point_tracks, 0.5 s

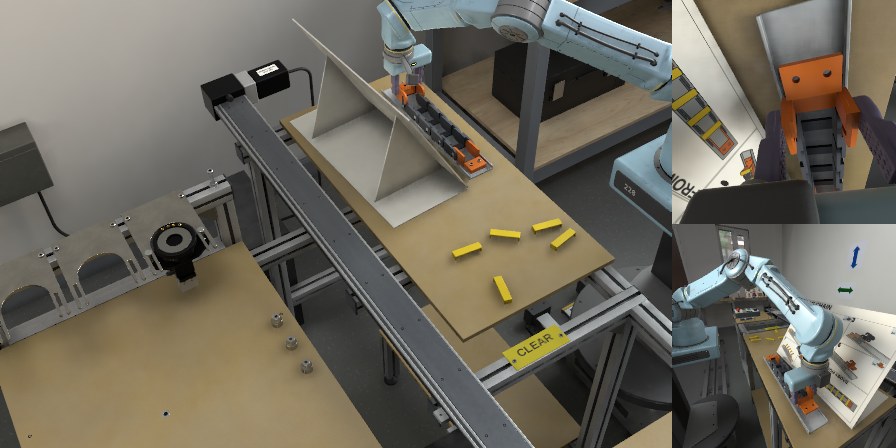R 142 -312 1956, 3 71 70, 87 -36 33, 50. Base. Camera 1272, -7 -68 -73
0: (397.7, 42.8, 1.871)
1: (383.5, 92.2, 1.944)
2: (409.5, 82.8, 1.967)
base: (0.000, 0.000, 0.000)

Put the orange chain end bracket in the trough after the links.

0: (395.3, 52.5, 1.886)
1: (385.0, 100.3, 1.963)
2: (407.2, 91.0, 1.981)
